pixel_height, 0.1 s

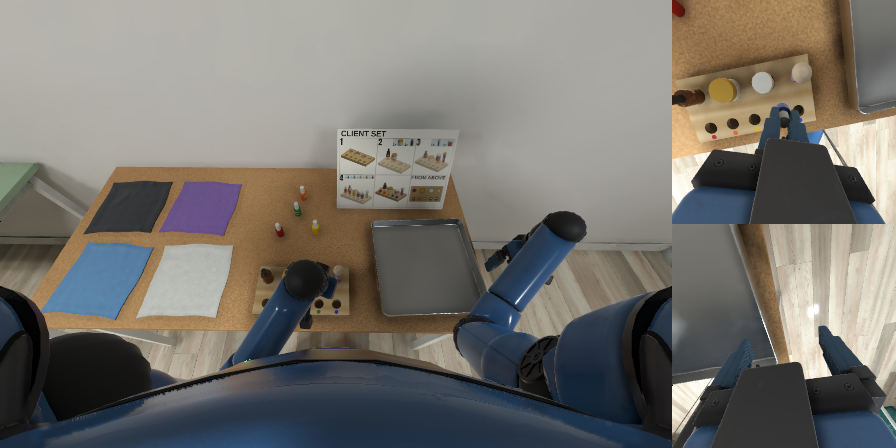R 512 710 295, 0 100 0, 100 0 0, 94. L -36 677 230, 11 95 28, 93 1 -37, 15. Base. Head 0 58. Camera 827, 0 85 53, 100 0 0

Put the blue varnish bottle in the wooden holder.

R505265117 L333292134499500499485 B500500500 E500500
